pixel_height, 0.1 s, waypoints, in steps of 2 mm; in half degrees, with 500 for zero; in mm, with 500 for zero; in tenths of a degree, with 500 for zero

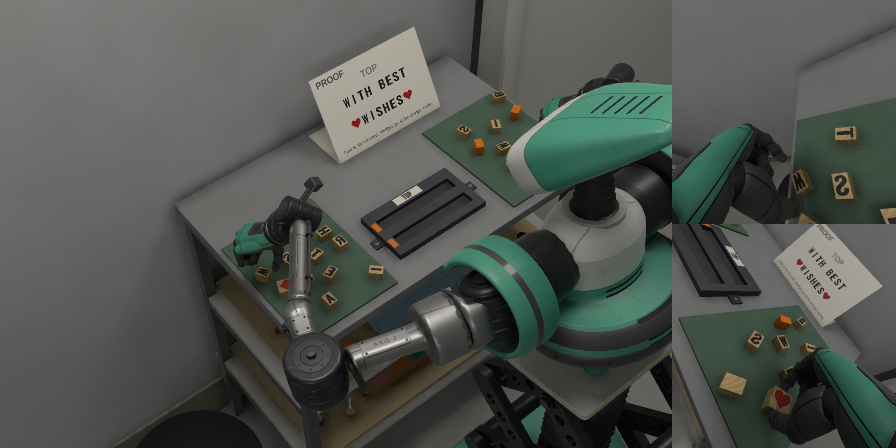R 416 1426 1482, 1 100 -1, -92 1 39, 12, tips 15 28 124, 16 66 126, 7 44 64, -10 41 57, -21 40 52. L -211 1404 1154, -1 100 0, 92 1 -39, 28, tips 15 -17 125, 15 -77 125, 6 -43 74, -10 -40 66, -21 -39 60. Base. Camera 2315, -3 75 66, 100 5 0

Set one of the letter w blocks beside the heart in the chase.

R540136459501500501488t501514496i502486496m500501499r499501499l501500500 L261260456500502500501t500500500i500500500m500500501r500499500l500500500 B500500500
